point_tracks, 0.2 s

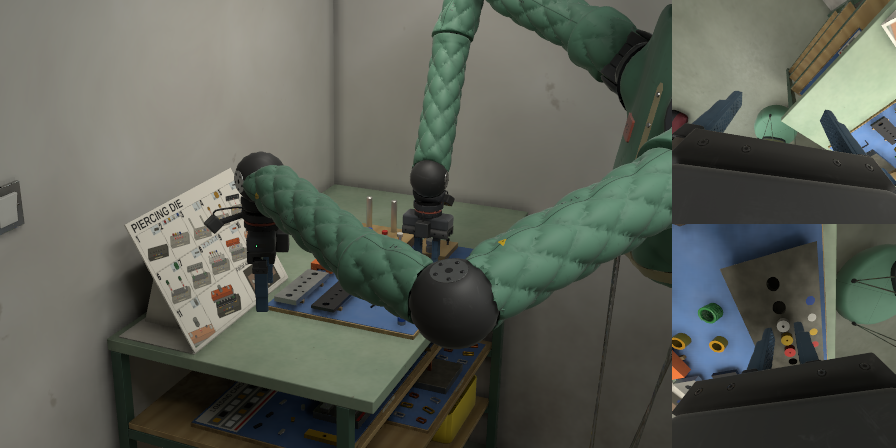R 214 90 2285, 0 94 35, 91 14 -40, 28. L -126 117 1704, 1 94 35, 0 -35 94, 110. Base. Camera 960, 0 -94 -35
0: (427.2, 213.4, 2.242)
1: (416.0, 259.4, 2.294)
2: (435.4, 262.7, 2.275)
10: (261.5, 225.5, 1.662)
11: (266.3, 274.3, 1.765)
12: (261.0, 305.0, 1.643)
base: (0.000, 0.000, 0.000)

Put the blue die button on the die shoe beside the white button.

0: (425.3, 210.2, 2.214)
1: (414.0, 256.9, 2.266)
2: (433.6, 260.2, 2.247)
10: (261.8, 225.3, 1.662)
11: (266.5, 274.2, 1.765)
12: (261.3, 304.8, 1.643)
